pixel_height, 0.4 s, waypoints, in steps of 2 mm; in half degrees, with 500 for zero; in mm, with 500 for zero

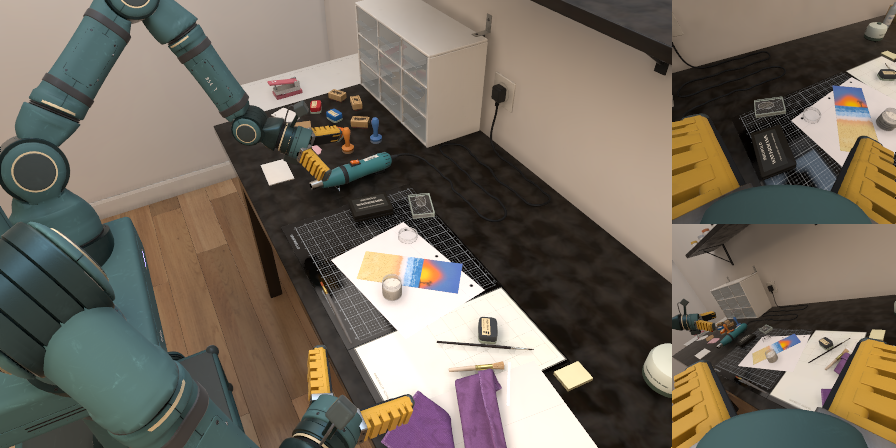R -20 616 400, 50 7 86, 84 19 -50, 87. L -65 689 1009, 91 40 -13, -20 15 -97, 87. Camera 1631, -6 66 75, 100 9 0

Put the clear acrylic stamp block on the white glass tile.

R363374508 L394179428491480533501
